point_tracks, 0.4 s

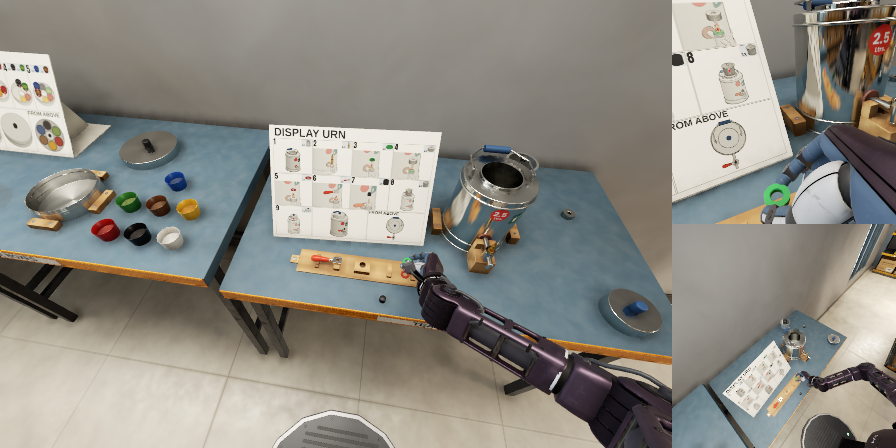R 174 93 706, -46 4 89, 75 -52 41, 8, tips 12 26 105, 13 56 106, 5 37 57, -8 33 51, -18 33 47. Base. Camera 673, 0 -63 -78
0: (446.6, 265.9, 0.600)
1: (403.3, 264.9, 0.701)
2: (410.7, 258.4, 0.712)
3: (0.012, 0.026, 0.105)
4: (0.013, 0.056, 0.106)
5: (0.005, 0.037, 0.057)
6: (-0.008, 0.033, 0.051)
7: (-0.018, 0.033, 0.047)
base: (0.000, 0.000, 0.000)

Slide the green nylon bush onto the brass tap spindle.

0: (505.4, 249.8, 0.552)
1: (447.8, 256.0, 0.646)
2: (451.4, 249.9, 0.656)
3: (0.013, 0.034, 0.103)
4: (0.014, 0.049, 0.104)
5: (0.005, 0.037, 0.056)
6: (-0.008, 0.034, 0.051)
7: (-0.018, 0.034, 0.045)
